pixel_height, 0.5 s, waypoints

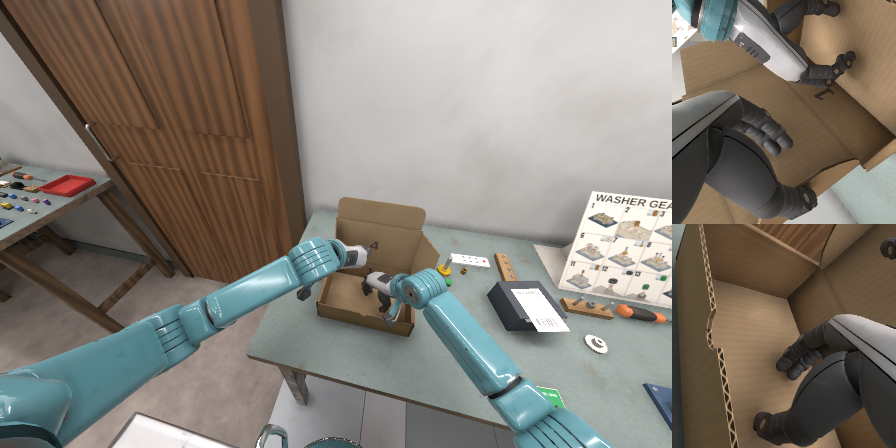R 113 615 347, -1 100 1, -52 -1 85, 48, tips 15 17 123, 21 80 125, 4 81 125. L 21 469 413, -19 55 81, -97 -24 -6, 49, tips 16 -16 125, 21 -78 125, 4 -82 125. Base. Head 13 42. Camera 632, 0 67 74, 100 0 0

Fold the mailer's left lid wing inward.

R375302008499500499507t500495501i500501501m500501501 L329258162480478495492t499500499i500501500m499505500 B500500500
